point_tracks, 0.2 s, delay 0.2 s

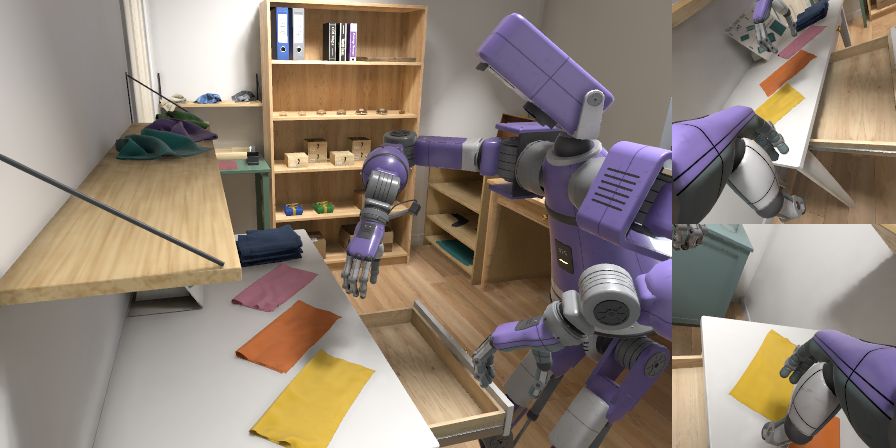R 69 135 1054, -2 94 33, -44 29 -85, 58, tips 15 10 124, 21 83 125, 4 83 125, -13 84 122. L 286 256 778, -2 94 34, 83 20 -53, 55, tips 15 -12 125, 21 -82 125, 4 -82 125, -13 -82 122. Base. Camera 1460, 2 -94 -33
0: (368.5, 233.2, 1.015)
1: (372.6, 277.4, 1.087)
2: (359.1, 291.4, 1.021)
3: (0.015, 0.010, 0.124)
4: (0.021, 0.083, 0.125)
5: (0.004, 0.083, 0.125)
6: (-0.013, 0.084, 0.122)
10: (521.6, 315.6, 0.738)
11: (534.7, 389.1, 0.759)
12: (487.6, 371.7, 0.798)
13: (0.015, -0.012, 0.125)
14: (0.021, -0.082, 0.125)
15: (0.004, -0.082, 0.125)
16: (-0.013, -0.082, 0.122)
base: (0.000, 0.000, 0.000)

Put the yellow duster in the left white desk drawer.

0: (355.0, 255.8, 0.984)
1: (360.6, 299.6, 1.056)
2: (345.6, 315.7, 0.991)
10: (521.4, 316.0, 0.738)
11: (534.4, 389.5, 0.759)
12: (487.6, 372.1, 0.798)
14: (0.022, -0.082, 0.125)
